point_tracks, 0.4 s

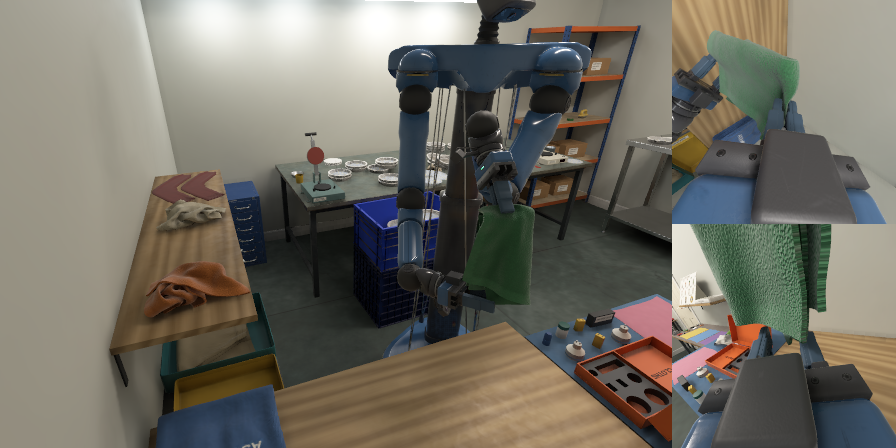R 379 187 889, 76 17 -62, -64 34 -69, 39. L 374 -32 815, 8 92 -38, 4 -38 -92, 8. Base. Camera 1676, -2 -90 -44
0: (444.7, 286.6, 0.964)
1: (495.9, 294.5, 0.909)
2: (487.5, 306.4, 0.869)
10: (490.9, 161.8, 0.860)
11: (506.7, 205.7, 0.803)
12: (500.8, 210.9, 0.828)
base: (0.000, 0.000, 0.000)

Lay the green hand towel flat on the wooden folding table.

0: (444.7, 286.6, 0.964)
1: (493.3, 298.2, 0.896)
2: (490.4, 302.2, 0.882)
10: (490.8, 161.7, 0.861)
11: (506.5, 205.7, 0.803)
12: (500.9, 210.7, 0.828)
